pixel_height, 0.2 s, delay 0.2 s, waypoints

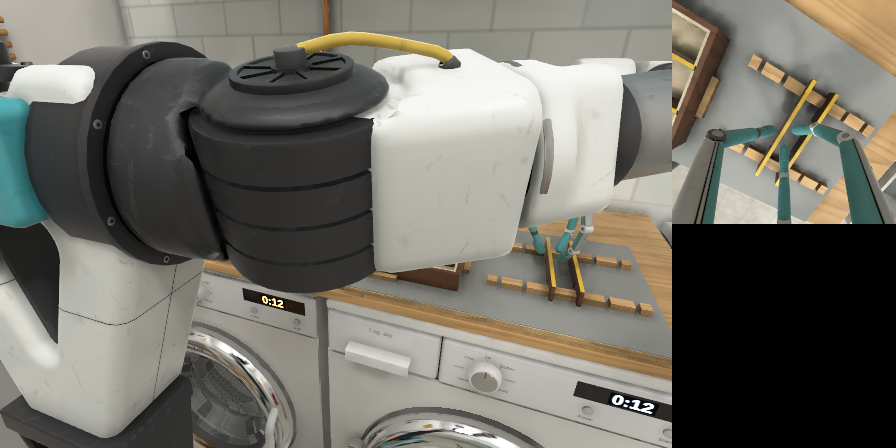R 399 365 646, 0 100 0, 92 0 -38, 28, tips 0 -21 199, 18 10 200, -17 10 200. Base. Camera 427, -1 43 90, 100 2 0

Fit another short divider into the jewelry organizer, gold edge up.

R551261038499501500489t500505500i494497500m506496500
